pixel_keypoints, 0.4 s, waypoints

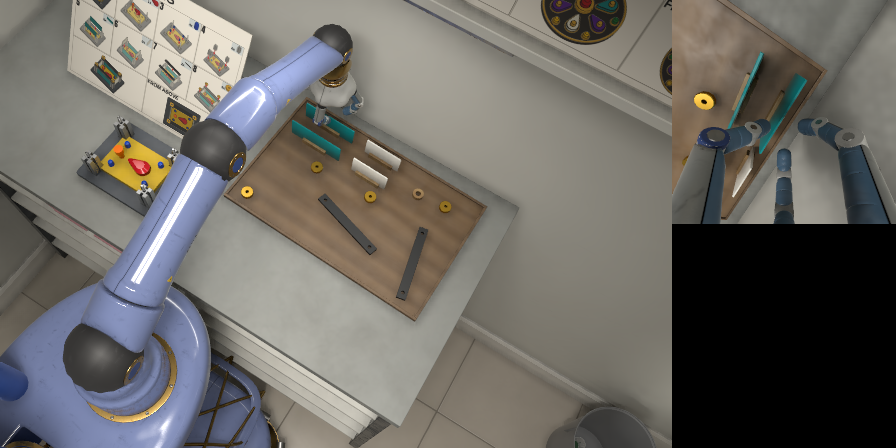R -5 -246 1359, 1 27 96, 56 -80 22, 37, tips 0 -26 146, 23 13 147, -23 14 146. Base. Camera 2079, 7 -40 -91

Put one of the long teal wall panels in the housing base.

R494292509489344510501321507t500506500i494496500m505497500 B500500500
